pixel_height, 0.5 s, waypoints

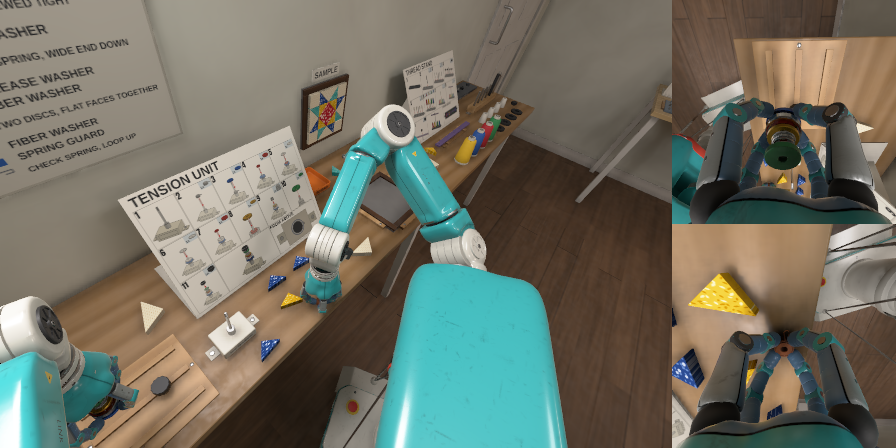R 31 662 363, 0 100 0, 11 0 -99, 16, tips 0 -15 123, 15 0 123, 0 15 123, -15 0 123. L -280 528 107, 0 100 -2, -100 0 -5, 33, tips 0 23 123, 23 0 122, 0 -24 122, -23 0 123. Camera 676, 8 73 68, 99 -10 0

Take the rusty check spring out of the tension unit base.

R319300012500500500485t500507497i490500495m500489495r510500495 L104403149500500500484t500493498i493499498m502509497r508499497
